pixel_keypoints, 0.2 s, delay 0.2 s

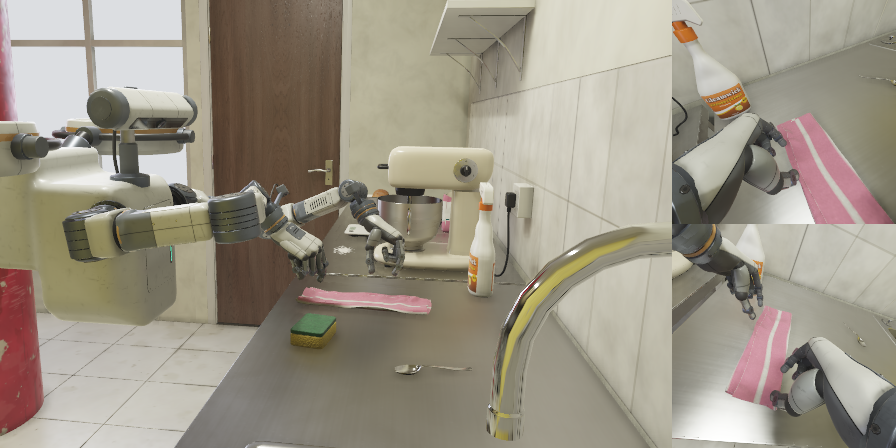R -59 118 1246, 10 89 45, 93 8 -36, 18, tips 15 24 124, 15 70 125, 7 43 75, -10 40 66, -21 39 60. L 114 108 1303, -14 96 -25, -97 -8 23, 24, tips 15 -19 124, 15 -74 125, 6 -43 74, -10 -40 66, -21 -39 60. Camera 1333, 2 -98 -19

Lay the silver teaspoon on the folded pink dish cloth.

R482501433485578427497581422t500500500i500500500m500500500r499500500l501500499 L554479518538547519560549518t500500499i500500500m500500499r500500500l500500500
